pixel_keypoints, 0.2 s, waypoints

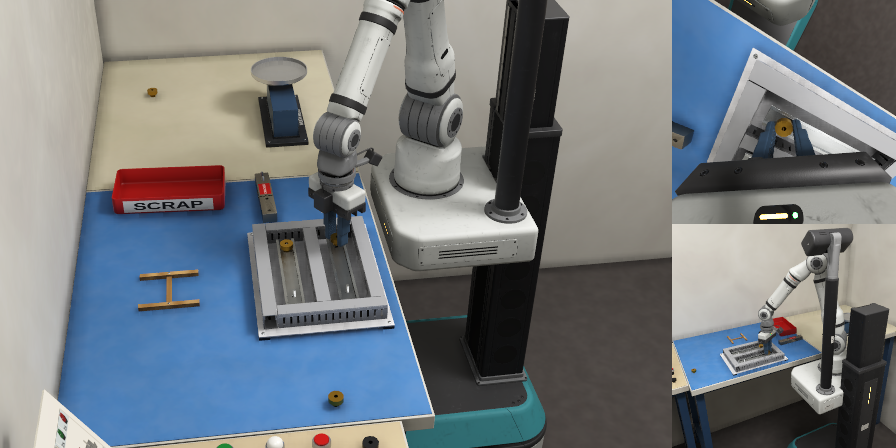R 1 22 1824, 0 82 58, 67 43 -60, 24. Base. Camera 1959, 0 -82 -57

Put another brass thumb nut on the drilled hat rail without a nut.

R500440501496514497503521505
